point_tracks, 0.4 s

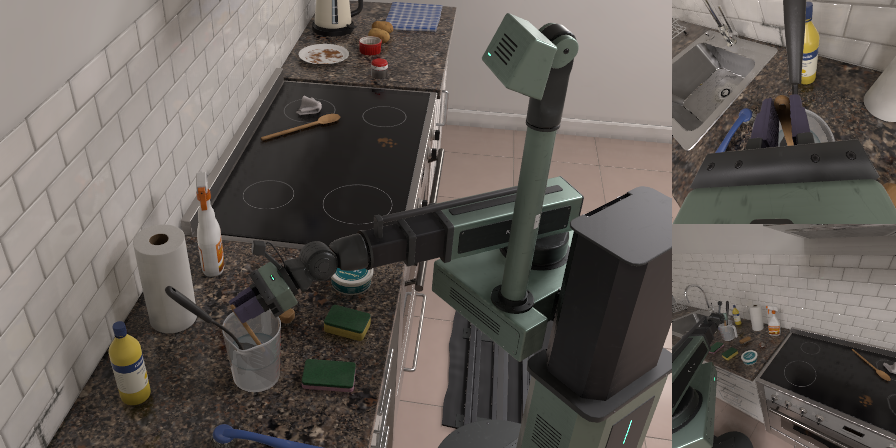R -190 170 1480, -84 52 -13, -44 -53 73, 18. Base. Camera 1206, -1 -81 -59
0: (290.7, 276.4, 1.496)
1: (242.7, 314.2, 1.467)
2: (236.3, 302.6, 1.494)
base: (0.000, 0.000, 0.000)

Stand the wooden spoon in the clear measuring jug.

0: (303.9, 268.1, 1.517)
1: (258.9, 309.6, 1.477)
2: (247.2, 287.7, 1.531)
